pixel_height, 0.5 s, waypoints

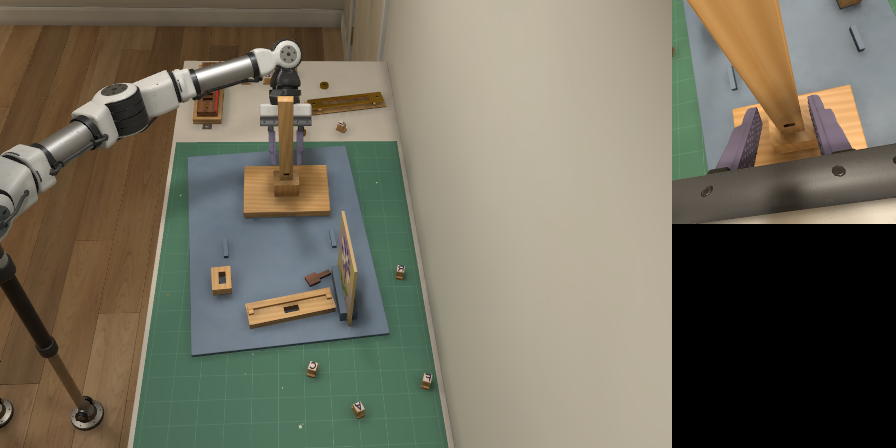R -62 1033 1056, 4 76 -65, -100 -1 -7, 46. Base. Camera 1182, 4 76 65, 100 -5 0

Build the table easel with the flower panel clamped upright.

R285158149501500500504 B500500500
